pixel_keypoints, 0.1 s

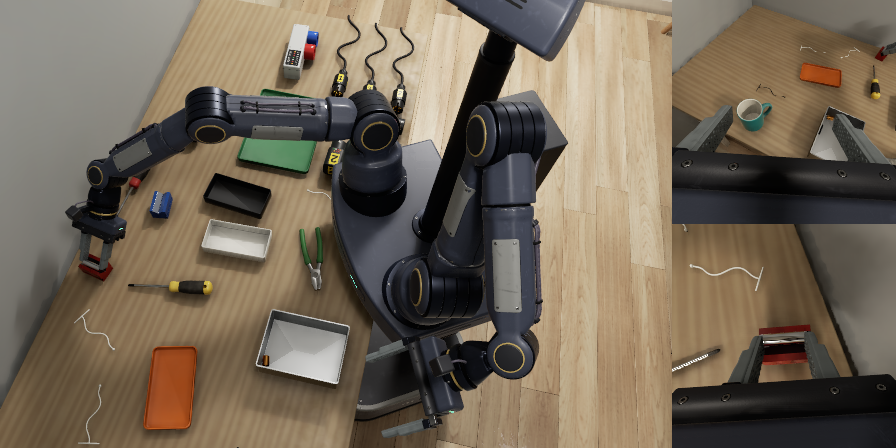R -577 85 1347, -29 89 35, -92 -36 17, 44. L 75 275 915, -82 40 41, -19 -86 47, 110. Base. Camera 1290, 4 -48 -88

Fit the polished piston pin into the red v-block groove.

R266485501268558502250546500 L611718500 B500500500
